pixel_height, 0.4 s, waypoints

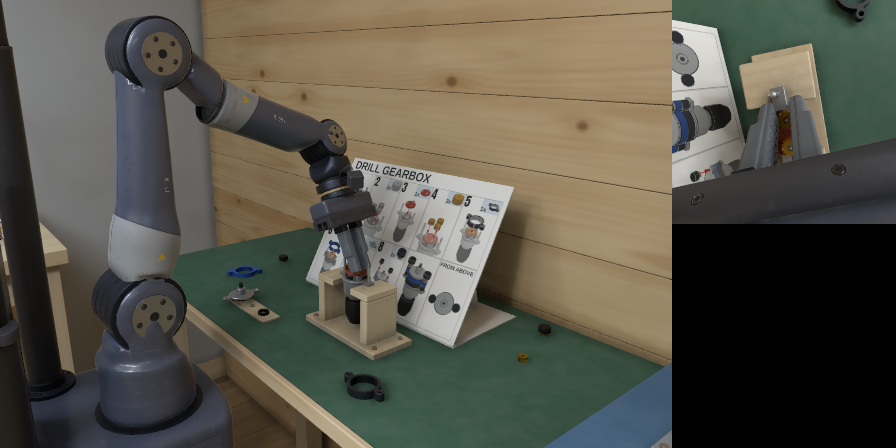R 38 353 964, 28 91 -31, -74 0 -67, 13. Base. Camera 492, 0 28 96, 100 1 0

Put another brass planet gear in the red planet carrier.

R358263140500500500515 B500500500
